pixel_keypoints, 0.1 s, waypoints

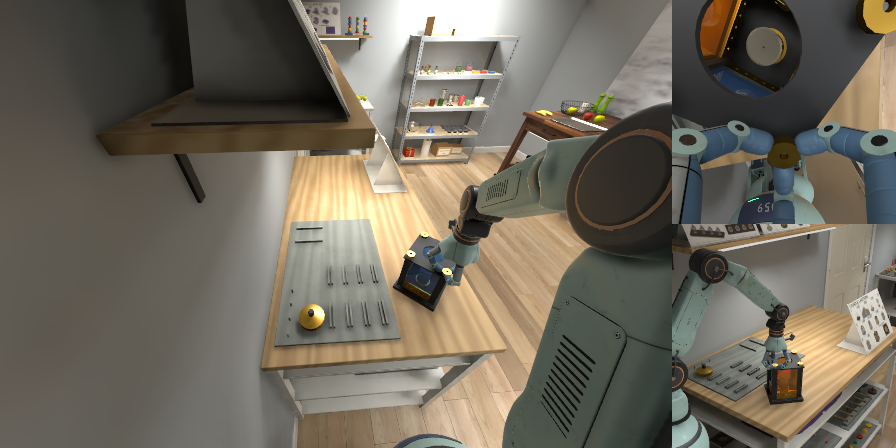R 319 146 650, 0 76 66, 77 42 -48, 20, tips 0 -18 132, 15 10 132, -16 9 132. Base. Head -5 41. Camera 712, 0 -75 -66

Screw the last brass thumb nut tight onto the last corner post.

R623530499606567500610578499t500500500i499499499m501499499 B500500500 E502500
